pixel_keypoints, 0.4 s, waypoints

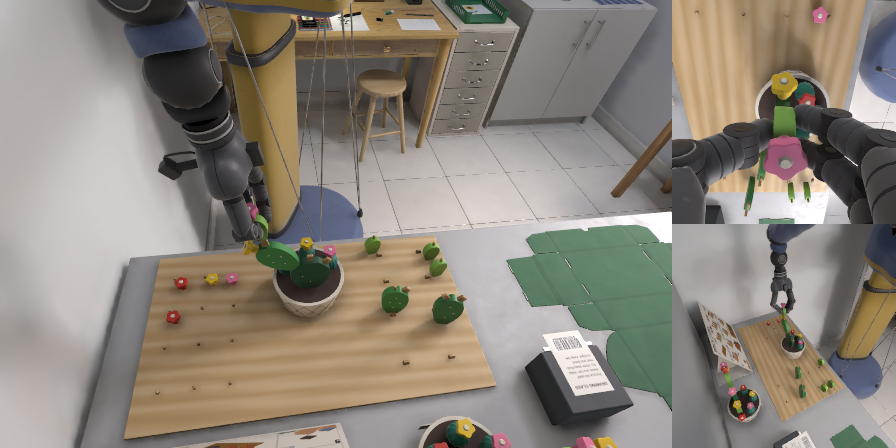R -132 -2 607, 13 61 78, -11 -77 63, 10, tips 0 -17 176, 15 15 178, -15 15 178. Base. Camera 740, 4 -66 -75

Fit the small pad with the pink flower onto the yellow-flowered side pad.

R396418506421504512421490501t500519491i500485494m500485494 B500500500
